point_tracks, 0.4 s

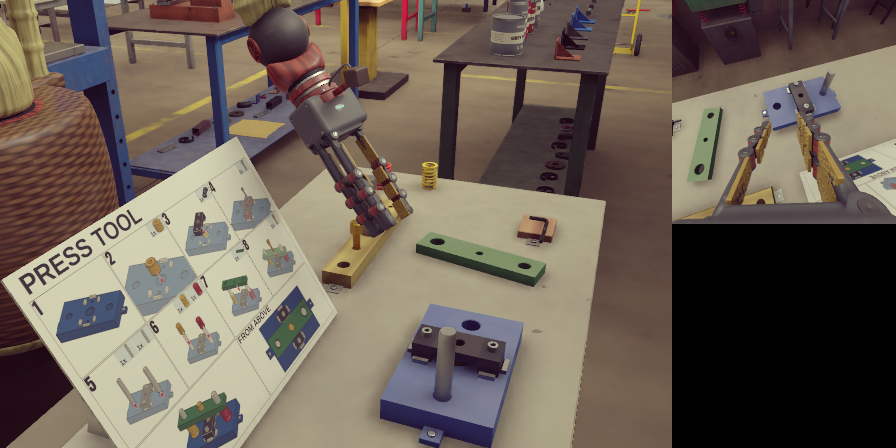R 71 -18 914, 54 84 -2, -61 37 -70, 43. Base. Camera 567, -1 -90 -44
0: (339.6, 134.7, 0.917)
1: (400.1, 201.3, 0.936)
2: (374.2, 217.8, 0.892)
base: (0.000, 0.000, 0.000)

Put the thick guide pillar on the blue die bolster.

0: (329.9, 107.7, 1.002)
1: (387.5, 166.5, 1.026)
2: (366.8, 180.7, 0.979)
